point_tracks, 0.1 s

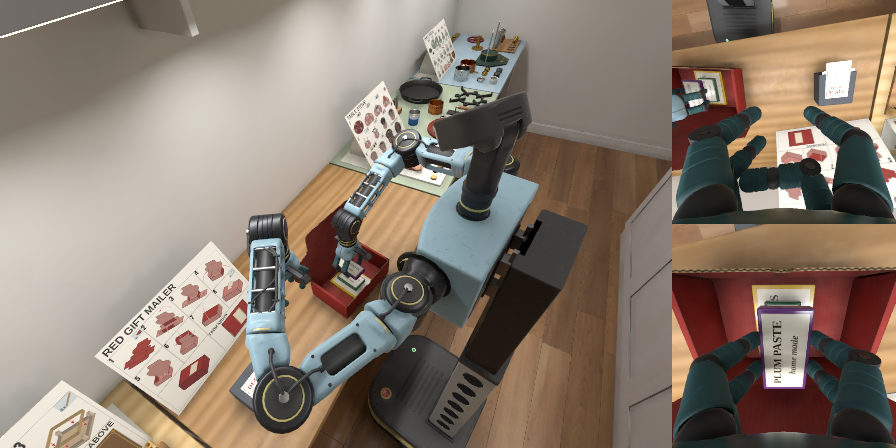R 48 146 1166, 7 68 73, -65 59 -49, 45, tips 19 -29 130, 19 32 131, -19 31 131, -19 -30 131. L -120 164 832, 7 68 73, -63 60 -50, 43, tips 19 28 132, 19 -31 131, -19 -28 131, -19 -27 85. Base. Camera 1059, -7 -68 -73
0: (347.1, 242.8, 1.079)
1: (354.4, 258.8, 1.182)
2: (342.7, 270.9, 1.150)
3: (0.019, -0.029, 0.130)
4: (0.019, 0.032, 0.131)
5: (-0.019, 0.031, 0.131)
6: (-0.019, -0.030, 0.131)
10: (277.6, 259.5, 0.745)
11: (278.0, 297.6, 0.816)
12: (295.7, 280.0, 0.848)
13: (0.019, 0.028, 0.132)
14: (0.019, -0.031, 0.131)
15: (-0.019, -0.028, 0.131)
16: (-0.019, -0.027, 0.085)
base: (0.000, 0.000, 0.000)

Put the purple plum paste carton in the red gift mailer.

0: (348.1, 251.1, 1.110)
1: (353.8, 267.3, 1.210)
2: (345.0, 276.5, 1.185)
3: (0.019, -0.003, 0.120)
4: (0.019, -0.011, 0.112)
5: (-0.019, -0.011, 0.112)
6: (-0.019, 0.010, 0.112)
10: (277.4, 259.5, 0.745)
11: (277.8, 297.6, 0.816)
12: (295.6, 280.0, 0.848)
14: (0.019, -0.032, 0.131)
15: (-0.019, -0.028, 0.132)
16: (-0.019, -0.028, 0.084)
